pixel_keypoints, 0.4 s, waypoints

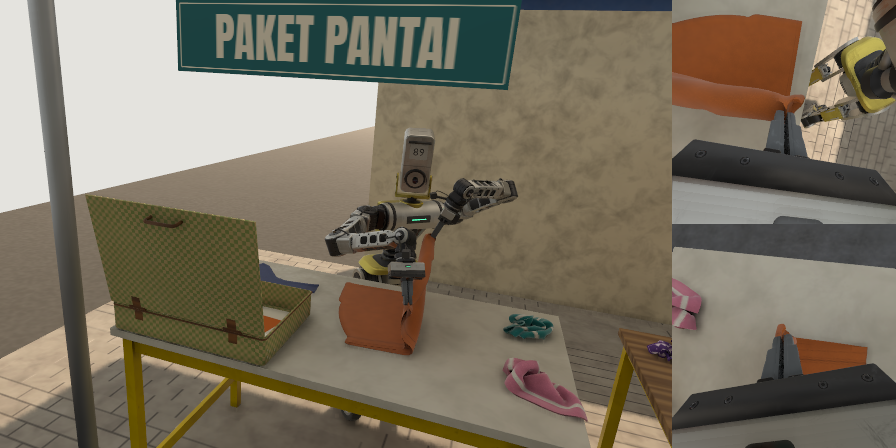R 226 242 1479, 0 95 -31, -99 -3 -10, 3. L 380 39 1812, -44 81 38, 32 -26 91, 3. Base. Camera 808, 6 -96 -28

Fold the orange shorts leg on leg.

R566555501570609500565609501 L609470502593508499592510504
